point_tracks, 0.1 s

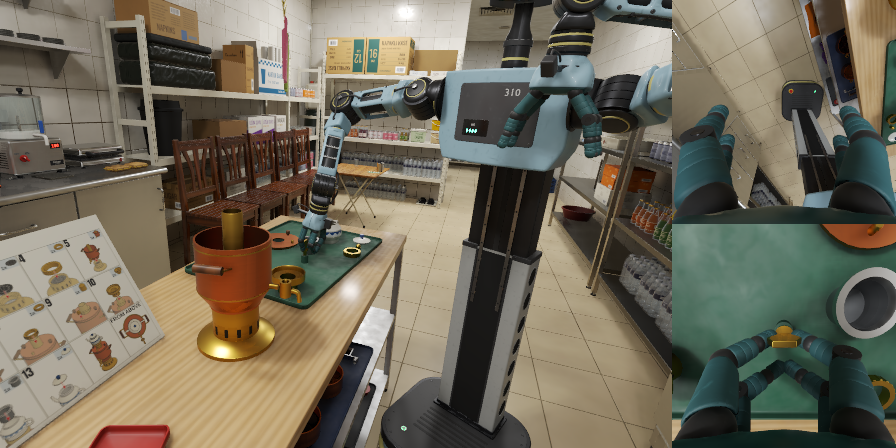R -85 80 1212, -22 90 38, 44 -26 86, 12, tips 19 -14 130, 19 15 130, -19 6 127, -19 -6 127. L 352 -133 614, -4 95 31, -71 -25 66, 112, tips 19 66 131, 19 -66 131, -19 -66 131, -19 66 131. Base. Camera 510, 5 -95 -31
0: (316.4, 214.3, 1.167)
1: (306.7, 249.0, 1.198)
2: (311.6, 245.9, 1.226)
3: (0.019, -0.014, 0.130)
4: (0.019, 0.015, 0.130)
5: (-0.019, 0.006, 0.127)
6: (-0.019, -0.006, 0.127)
10: (563.9, 65.1, 0.576)
11: (506.5, 139.3, 0.657)
12: (593.2, 147.7, 0.570)
13: (0.019, 0.066, 0.131)
14: (0.019, -0.066, 0.131)
15: (-0.019, -0.066, 0.131)
16: (-0.019, 0.066, 0.131)
base: (0.000, 0.000, 0.000)

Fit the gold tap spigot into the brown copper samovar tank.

0: (316.7, 204.1, 1.137)
1: (307.7, 239.5, 1.173)
2: (310.7, 237.7, 1.191)
3: (0.019, -0.005, 0.127)
4: (0.019, 0.000, 0.124)
5: (-0.019, 0.001, 0.125)
6: (-0.019, -0.001, 0.125)
10: (564.1, 65.1, 0.577)
11: (506.7, 139.2, 0.657)
12: (593.3, 147.7, 0.570)
